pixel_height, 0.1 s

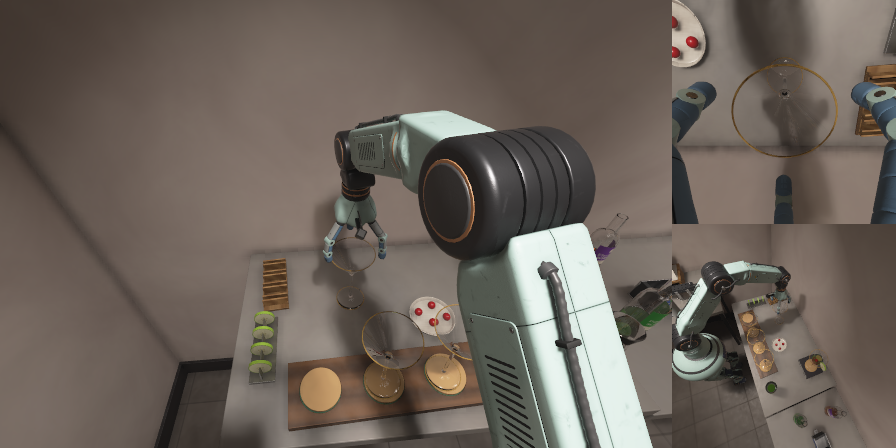R 42 525 520, 1 100 -1, -90 1 43, 126, tips 0 -72 147, 61 36 147, -61 35 147. Base. Camera 751, 0 66 75, 100 0 0

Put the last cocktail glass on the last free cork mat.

R352243224501500500501t500500500i501500500m500500500
